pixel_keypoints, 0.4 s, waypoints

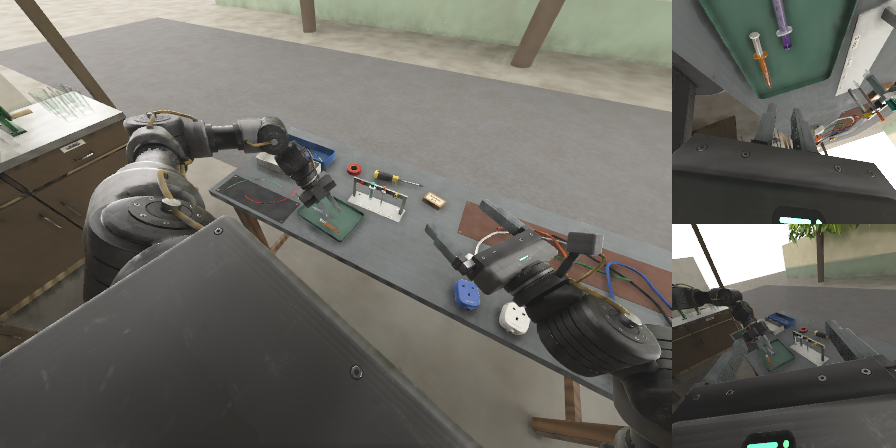R 219 -10 394, -40 -68 61, 91 -35 20, 110. L -7 -39 718, 55 68 49, 78 -63 0, 22. Camera 635, 0 -61 -79

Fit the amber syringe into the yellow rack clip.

R684574500 L473439567498479542489491517
